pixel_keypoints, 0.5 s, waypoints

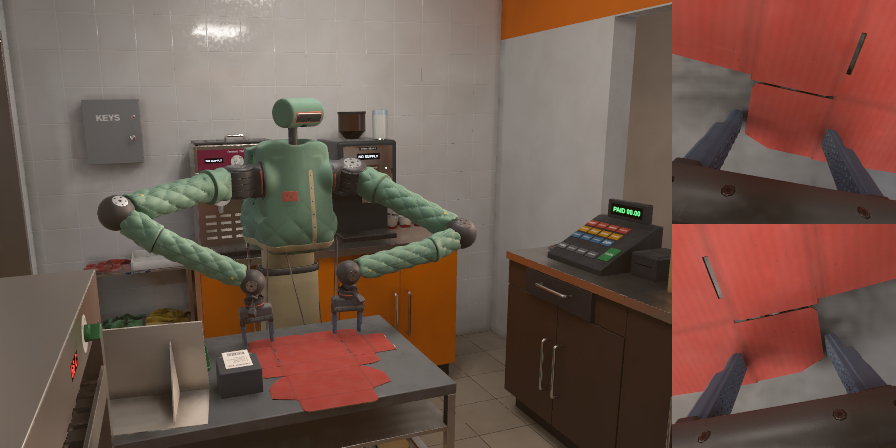R -267 400 1924, 7 97 21, -96 13 -25, 80. L 39 377 2007, -2 98 18, -96 3 -27, 80. Base. Camera 775, -2 -98 -19

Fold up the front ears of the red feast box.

R422622501440666501409675500 L508608498493657498520654498 B500500500
